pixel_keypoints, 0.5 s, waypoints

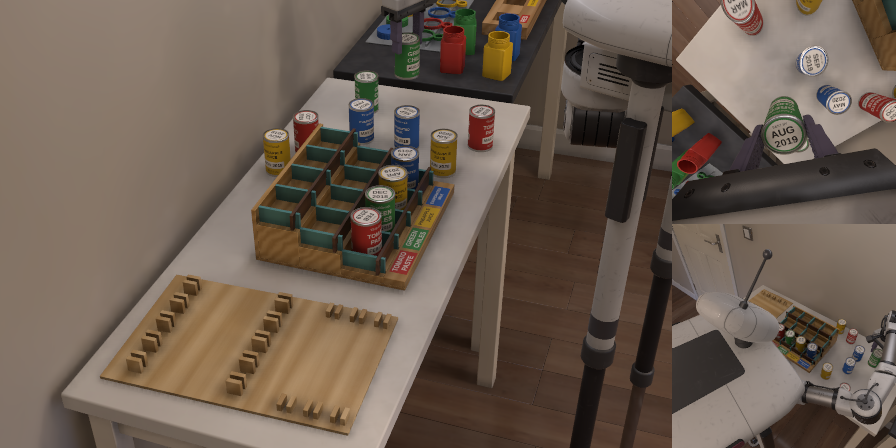R 151 -383 2044, 3 82 57, -72 42 -56, 53. Base. Camera 1056, -3 -82 -57

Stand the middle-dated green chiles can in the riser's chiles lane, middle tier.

R541189413553268415531284416 B500500500
